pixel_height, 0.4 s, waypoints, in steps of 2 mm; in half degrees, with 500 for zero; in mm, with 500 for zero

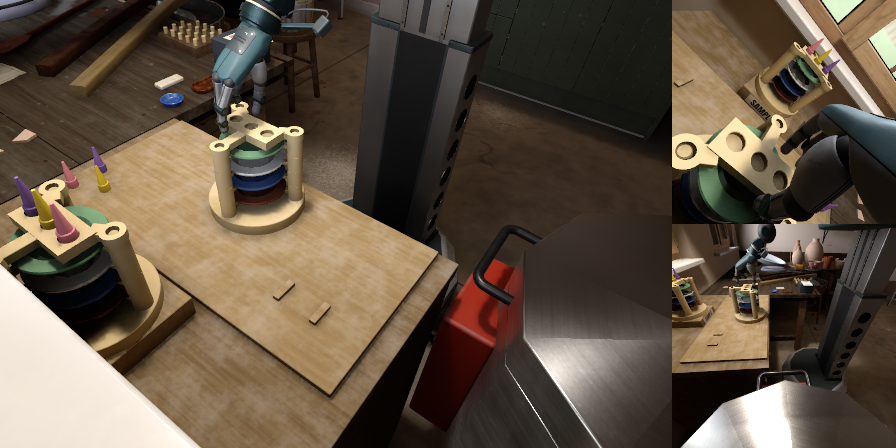R -136 388 643, -7 100 5, -61 -1 -79, 37, tips 15 11 124, 15 83 126, 7 43 72. Camera 1294, 4 70 72, 100 -5 0

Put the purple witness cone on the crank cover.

R194101458498521498485t500512500i499489500m500500502
